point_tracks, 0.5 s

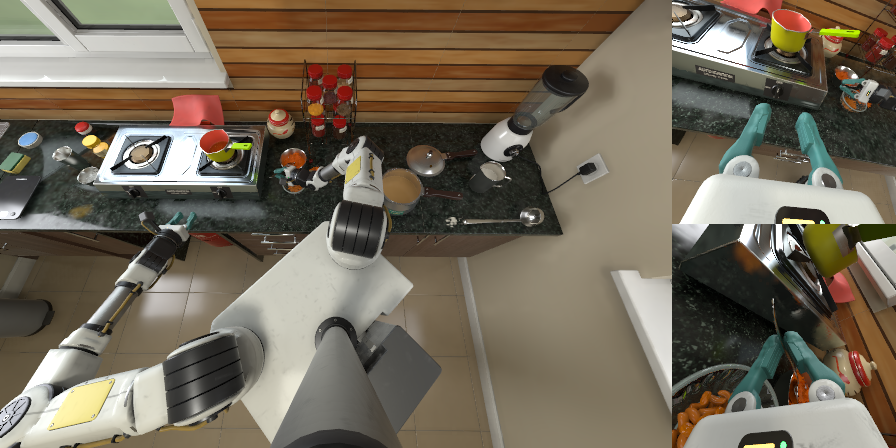R -254 -222 979, -89 -24 39, -8 -76 -65, 2. L -493 -23 735, 0 -67 74, 100 1 0, 29. Camera 912, 0 -36 -93
0: (299.5, 176.7, 0.932)
1: (277.4, 174.5, 0.986)
2: (276.2, 170.1, 0.972)
10: (163.8, 242.7, 0.646)
11: (192.2, 215.9, 0.735)
12: (177.3, 215.8, 0.735)

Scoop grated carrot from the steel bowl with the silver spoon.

0: (300.7, 175.5, 0.940)
1: (279.4, 173.8, 0.998)
2: (278.0, 169.8, 0.985)
10: (163.9, 242.6, 0.646)
11: (192.3, 215.9, 0.735)
12: (177.3, 215.8, 0.735)
